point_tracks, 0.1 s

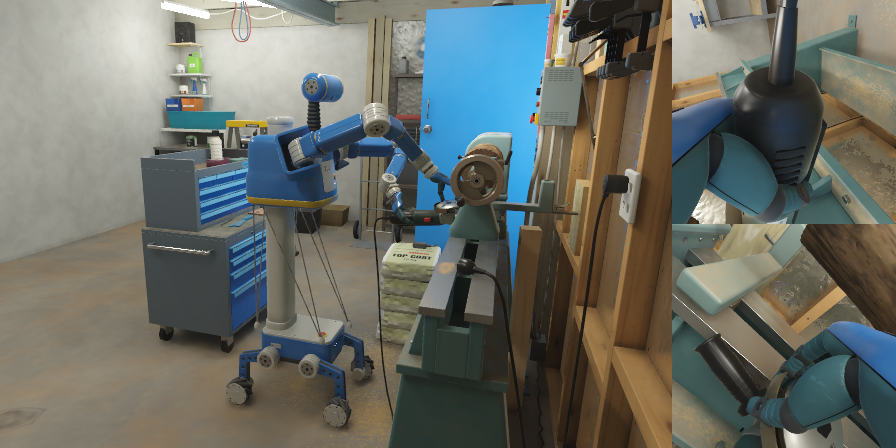R 473 -86 2023, 12 98 17, 94 -5 -35, 25, tips 29 30 125, 20 68 127, 8 72 126. L 331 -15 2078, 76 64 -12, 39 -29 87, 38, tips 20 -27 123, 22 -77 126, 12 -81 125. Base. Camera 1373, 1 -97 -24
0: (446.1, 173.7, 2.003)
1: (442.8, 202.7, 2.031)
2: (453.9, 202.0, 2.015)
3: (0.029, 0.030, 0.125)
4: (0.020, 0.068, 0.127)
5: (0.008, 0.072, 0.126)
10: (390.6, 201.6, 2.093)
11: (413.8, 217.5, 2.103)
12: (410.5, 221.4, 2.053)
13: (0.020, -0.027, 0.123)
14: (0.022, -0.077, 0.126)
15: (0.012, -0.081, 0.125)
base: (0.000, 0.000, 0.000)

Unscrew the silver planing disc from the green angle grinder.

0: (445.9, 174.8, 1.999)
1: (445.8, 203.9, 2.017)
2: (450.7, 203.5, 2.012)
3: (0.022, 0.073, 0.100)
4: (0.019, 0.033, 0.110)
5: (0.005, 0.045, 0.117)
10: (393.7, 200.9, 2.091)
11: (417.2, 216.4, 2.096)
12: (415.3, 219.0, 2.058)
13: (0.021, -0.063, 0.106)
14: (0.020, -0.064, 0.125)
15: (0.004, -0.061, 0.120)
